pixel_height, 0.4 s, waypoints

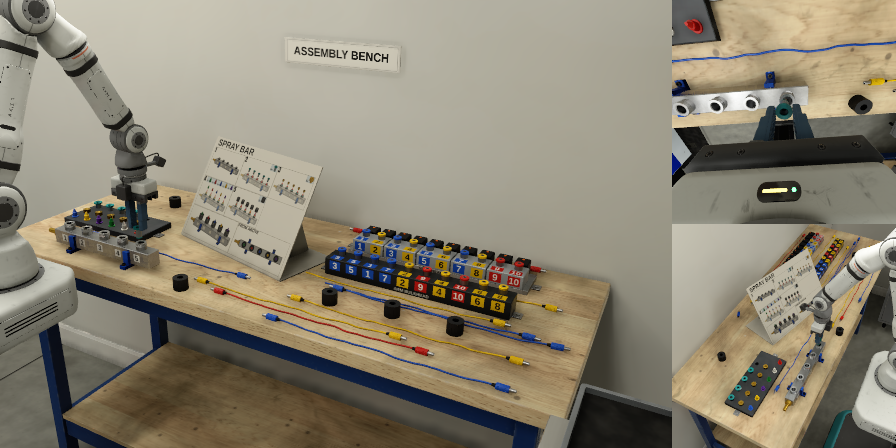R -490 625 1526, -1 100 0, 88 0 -48, 24. Base. Camera 741, 1 38 93, 100 -1 0

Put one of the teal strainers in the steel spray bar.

R137224115500500500494 B500500500
